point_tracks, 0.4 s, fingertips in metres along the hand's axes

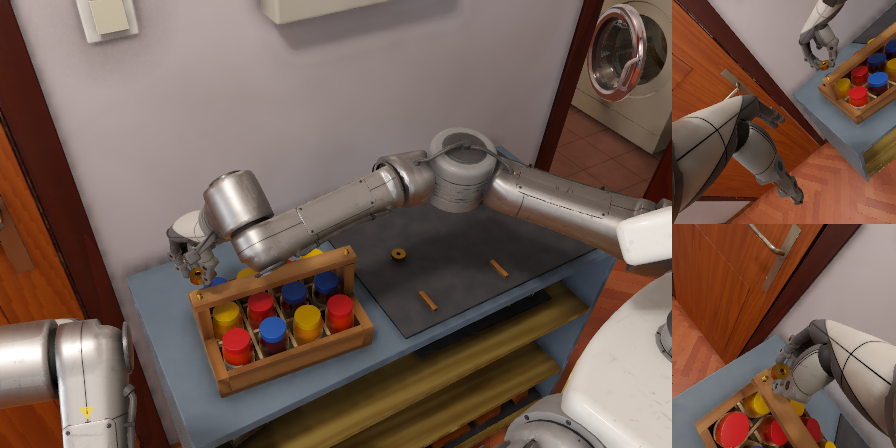R -230 83 990, -1 74 68, -77 -44 47, 23, tips 15 31 134, 26 70 135, 7 71 135, -11 47 60. L -327 209 769, -2 74 68, 35 64 -69, 104, tips 9 10 133, 26 -112 135, 7 -113 135, -11 -43 71. Base. Camera 944, 2 -74 -68
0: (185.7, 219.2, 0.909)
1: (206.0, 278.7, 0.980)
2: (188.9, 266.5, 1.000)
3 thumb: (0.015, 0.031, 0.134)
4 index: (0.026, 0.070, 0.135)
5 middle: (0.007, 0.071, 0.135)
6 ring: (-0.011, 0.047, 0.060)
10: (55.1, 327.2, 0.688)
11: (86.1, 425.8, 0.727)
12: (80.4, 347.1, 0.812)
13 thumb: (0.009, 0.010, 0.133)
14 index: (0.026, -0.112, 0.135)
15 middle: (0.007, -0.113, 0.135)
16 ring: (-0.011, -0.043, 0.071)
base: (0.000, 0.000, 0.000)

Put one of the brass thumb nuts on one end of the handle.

0: (184.0, 227.8, 0.914)
1: (200.6, 284.1, 0.989)
2: (189.5, 275.9, 1.002)
3 thumb: (0.013, 0.047, 0.129)
4 index: (0.025, 0.063, 0.133)
5 middle: (0.006, 0.063, 0.132)
10: (56.0, 326.0, 0.689)
11: (86.9, 424.7, 0.727)
12: (81.2, 346.1, 0.812)
16 ring: (-0.011, -0.043, 0.072)
